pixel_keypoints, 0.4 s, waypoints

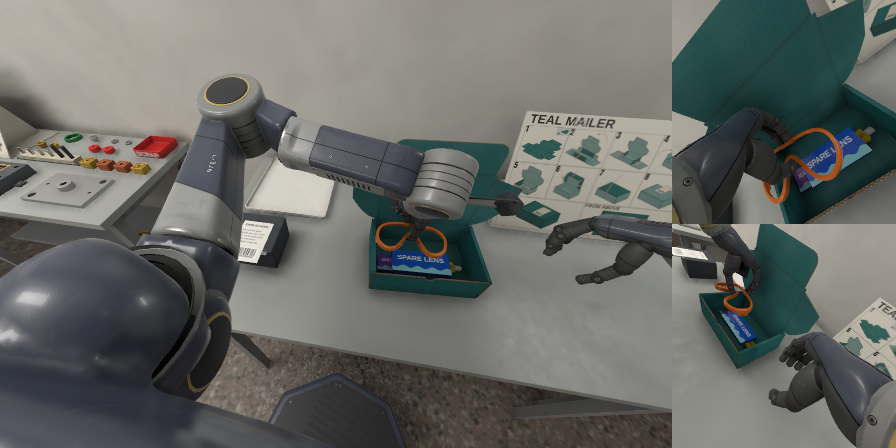R 420 70 429, -27 65 71, -42 -74 52, 46, tips 15 16 124, 21 77 125, 4 77 125, -12 77 122, -28 80 109. L 164 7 510, 1 65 76, -20 74 -64, 29, tips 15 -24 124, 24 -68 125, 6 -68 125, -10 -42 56, -22 -42 51. Base. Head 27 49. Camera 524, 0 -65 -76

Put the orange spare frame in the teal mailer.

R809492501749582498712534504t500500500i500500500m500500500l500499500 L613448521594519527592500509t501490498i500506499m499505498r500500500l501501501 B500500500 E499500
